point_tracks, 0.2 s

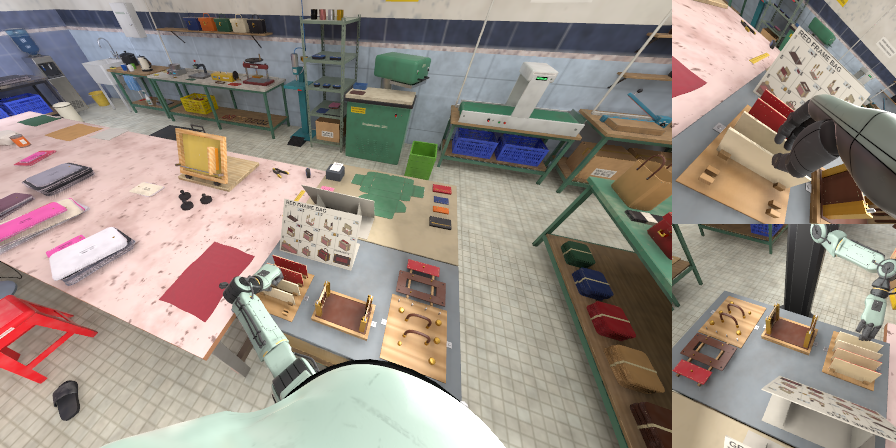R -280 261 970, 4 63 78, 34 -74 58, 16, tips 20 38 149, 31 74 150, 8 74 150, -13 48 79. Base. Head 23 46. Camera 1009, 0 -70 -72
0: (262.4, 270.4, 0.877)
1: (268.3, 287.1, 0.960)
2: (272.6, 279.6, 0.981)
3: (0.020, 0.038, 0.149)
4: (0.031, 0.074, 0.150)
5: (0.008, 0.074, 0.150)
6: (-0.013, 0.048, 0.079)
base: (0.000, 0.000, 0.000)
head: (0.401, 0.798)

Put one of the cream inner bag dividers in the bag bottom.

0: (263.0, 271.2, 0.881)
1: (268.7, 287.7, 0.964)
2: (273.0, 280.2, 0.985)
